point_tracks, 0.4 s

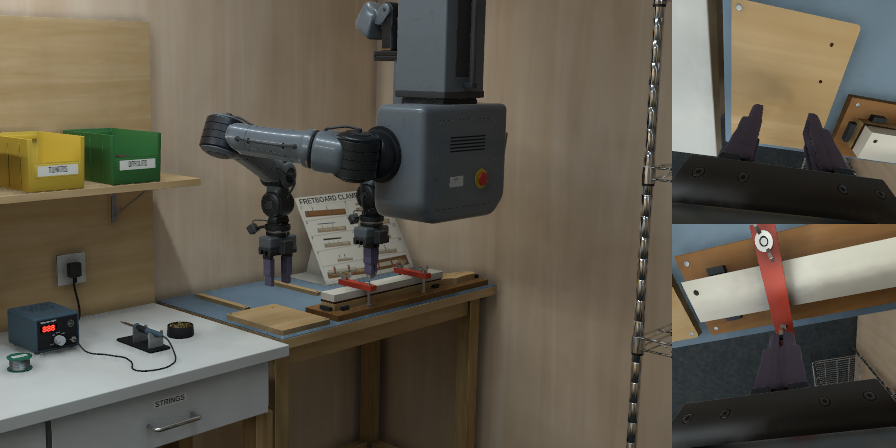R 97 126 2730, -1 99 16, 71 -10 70, 3. L -157 151 2625, -1 99 16, 72 -11 69, 48. Base. Camera 1588, 1 -99 -16
0: (370.5, 225.7, 2.711)
1: (366.9, 268.6, 2.722)
2: (372.6, 267.5, 2.738)
10: (276.8, 235.0, 2.606)
11: (286.2, 277.1, 2.648)
12: (267.2, 280.8, 2.602)
base: (0.000, 0.000, 0.000)

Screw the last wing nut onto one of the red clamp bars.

0: (368.7, 229.4, 2.716)
1: (365.5, 272.1, 2.728)
2: (370.4, 271.1, 2.742)
10: (276.7, 235.0, 2.606)
11: (286.2, 277.1, 2.648)
12: (267.2, 280.7, 2.602)
